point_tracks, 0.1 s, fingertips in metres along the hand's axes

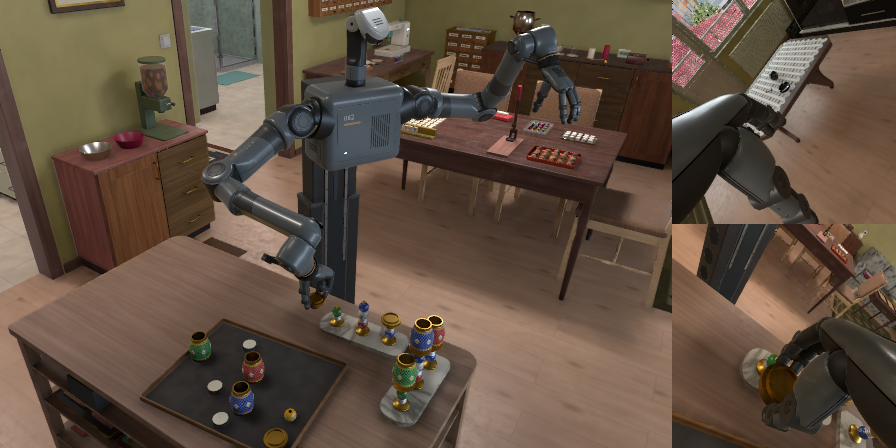R -57 197 1404, -2 88 48, 54 -40 74, 47, tips 17 15 124, 26 78 125, 6 79 125, -14 43 56. L 644 -330 1571, -2 87 49, -49 -43 76, 96, tips 17 13 122, 29 -106 123, 6 -107 125, -18 -107 121. Camera 1020, 2 -87 -49
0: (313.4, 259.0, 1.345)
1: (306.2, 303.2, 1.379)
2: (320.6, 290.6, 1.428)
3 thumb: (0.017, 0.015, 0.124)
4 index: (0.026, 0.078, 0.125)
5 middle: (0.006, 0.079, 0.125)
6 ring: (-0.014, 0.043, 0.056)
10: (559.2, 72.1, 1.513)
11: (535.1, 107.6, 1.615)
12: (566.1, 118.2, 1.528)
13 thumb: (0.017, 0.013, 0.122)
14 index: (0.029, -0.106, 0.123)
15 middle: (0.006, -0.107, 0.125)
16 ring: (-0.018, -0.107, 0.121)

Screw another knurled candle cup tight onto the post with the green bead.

0: (317.8, 256.6, 1.354)
1: (313.3, 299.5, 1.392)
2: (321.7, 288.8, 1.434)
3 thumb: (0.018, 0.036, 0.120)
4 index: (0.026, 0.067, 0.124)
5 middle: (0.006, 0.069, 0.123)
6 ring: (-0.013, 0.043, 0.056)
10: (559.2, 72.1, 1.513)
11: (535.1, 107.5, 1.616)
12: (566.0, 118.1, 1.528)
